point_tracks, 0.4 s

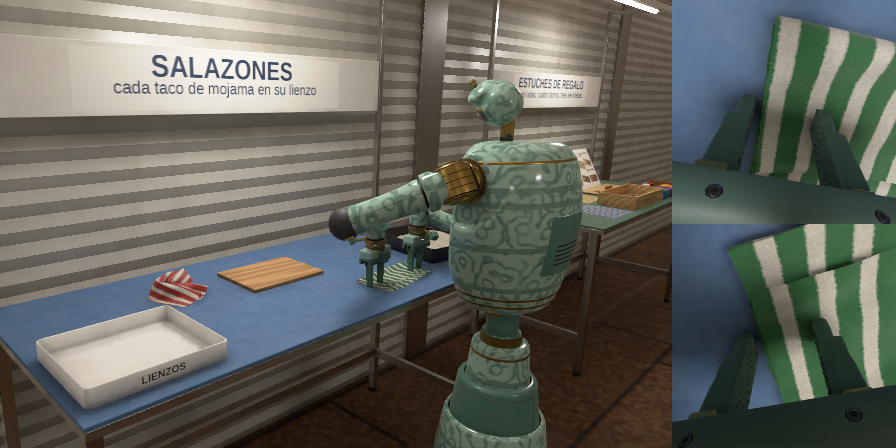R 286 154 2036, -6 98 20, -66 12 -74, 43. L 130 192 1867, 1 96 27, 66 -21 72, 43. Base. Camera 643, 2 -97 -24
0: (416.3, 233.3, 2.012)
1: (418.3, 263.9, 2.060)
2: (408.6, 266.9, 2.013)
10: (374.5, 246.5, 1.834)
11: (379.8, 278.0, 1.889)
12: (368.1, 283.4, 1.844)
base: (0.000, 0.000, 0.000)

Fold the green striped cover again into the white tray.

0: (416.4, 234.5, 2.012)
1: (418.3, 265.1, 2.060)
2: (408.6, 268.1, 2.013)
10: (374.6, 247.8, 1.834)
11: (379.9, 279.2, 1.889)
12: (368.2, 284.7, 1.844)
